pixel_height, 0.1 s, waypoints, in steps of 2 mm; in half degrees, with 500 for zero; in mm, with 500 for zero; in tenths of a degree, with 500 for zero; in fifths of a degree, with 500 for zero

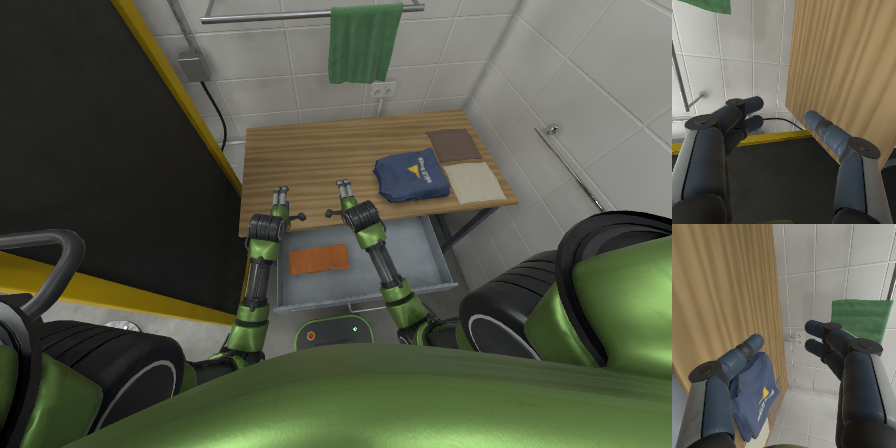R 21 662 485, -23 30 92, -5 -95 30, 45, tips 0 -31 146, 12 31 147, -12 31 147. L -182 662 457, -2 30 95, 4 95 -30, 45, tips 0 31 145, 12 -30 147, -12 -30 146. Base. Head -8 62. Camera 1749, 0 88 47, 100 0 0

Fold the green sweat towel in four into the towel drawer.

R340170572503500500499t500500500i500500500m500500501 L281177571498500500499t500500500i500500500m500499500 B500500500
